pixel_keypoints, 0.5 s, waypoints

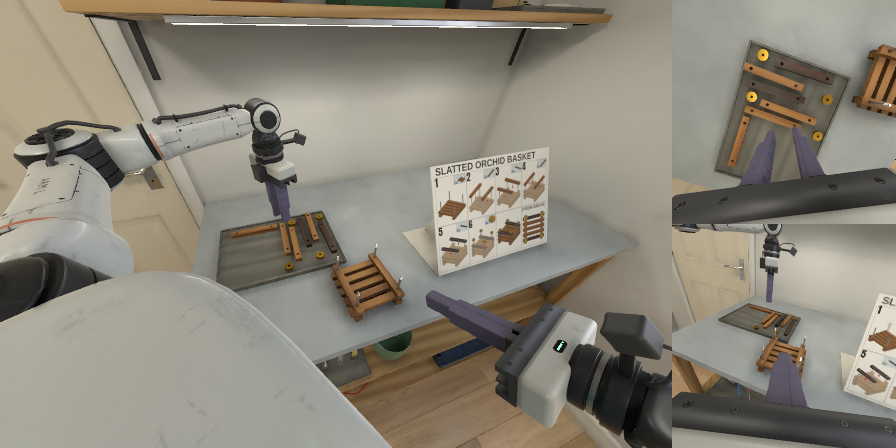R 167 129 374, -52 -16 84, 82 -37 43, 0. L -154 -28 635, 0 77 64, 72 44 -53, 30. Base. Head 43 40. Camera 520, 0 -77 -64

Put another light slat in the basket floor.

R685679499 L405431604416489588415476597 B500500500
